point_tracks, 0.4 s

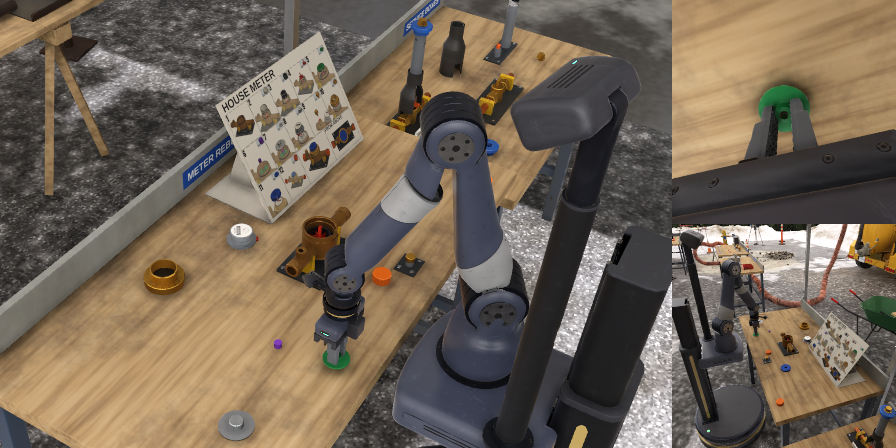R 1 249 1704, -6 76 65, 49 -54 68, 16. Base. Camera 1314, 6 -76 -64
0: (339.7, 308.8, 1.627)
1: (330.8, 358.4, 1.692)
2: (340.1, 346.3, 1.717)
base: (0.000, 0.000, 0.000)

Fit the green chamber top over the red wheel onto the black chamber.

0: (340.4, 270.0, 1.607)
1: (331.9, 320.9, 1.674)
2: (340.2, 310.7, 1.696)
